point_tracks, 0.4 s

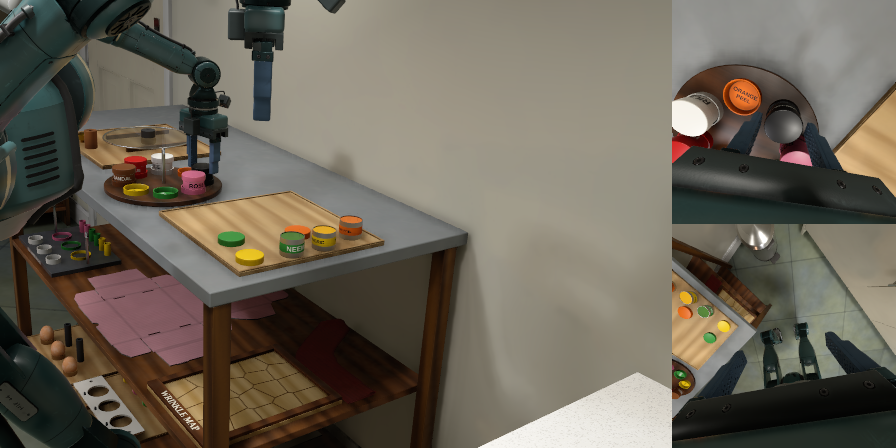R -96 -160 986, -6 94 35, 8 35 -93, 110. L -301 -134 1720, -7 93 35, 78 27 -56, 59. Base. Camera 1368, 6 -94 -35
0: (264.2, 4.3, 0.945)
1: (261.8, 90.5, 1.047)
2: (260.8, 110.7, 0.926)
10: (202.5, 111.6, 1.678)
11: (214.3, 167.8, 1.698)
12: (190.3, 159.9, 1.742)
base: (0.000, 0.000, 0.000)

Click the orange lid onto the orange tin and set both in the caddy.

10: (215.7, 105.8, 1.628)
11: (227.7, 163.8, 1.648)
12: (203.1, 155.7, 1.693)
